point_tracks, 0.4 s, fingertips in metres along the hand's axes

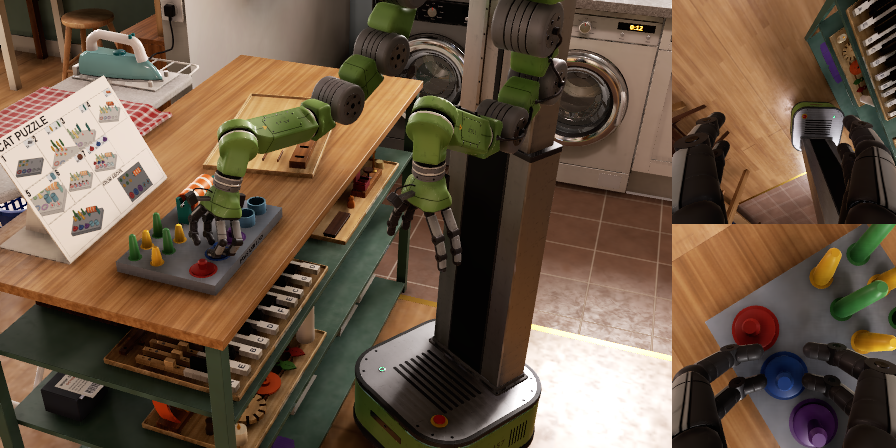R -273 58 1750, -28 91 30, -62 -41 66, 38, tips 18 -27 130, 18 27 131, -18 27 130, -18 -27 130. L 166 37 1536, 0 85 53, -58 -43 69, 126, tips 18 74 147, 18 -74 147, -18 -74 147, -18 74 147. Base. Camera 1016, 1 -85 -53
0: (221.8, 198.9, 1.714)
1: (215.9, 255.8, 1.731)
2: (201.9, 244.2, 1.769)
3 thumb: (0.018, -0.027, 0.130)
4 index: (0.018, 0.027, 0.131)
5 middle: (-0.018, 0.027, 0.130)
6 ring: (-0.018, -0.027, 0.130)
10: (426.2, 187.6, 1.473)
11: (397.9, 225.9, 1.587)
12: (448.1, 260.5, 1.486)
13 thumb: (0.018, 0.074, 0.147)
14 index: (0.018, -0.074, 0.147)
15 middle: (-0.018, -0.074, 0.147)
16 ring: (-0.018, 0.074, 0.147)
base: (0.000, 0.000, 0.000)

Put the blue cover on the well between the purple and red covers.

0: (221.4, 190.1, 1.702)
1: (215.4, 247.5, 1.720)
2: (201.3, 235.9, 1.758)
3 thumb: (0.018, -0.028, 0.131)
5 middle: (-0.018, 0.026, 0.130)
6 ring: (-0.018, -0.026, 0.130)
10: (426.3, 187.6, 1.473)
11: (397.9, 226.0, 1.587)
12: (448.2, 260.5, 1.485)
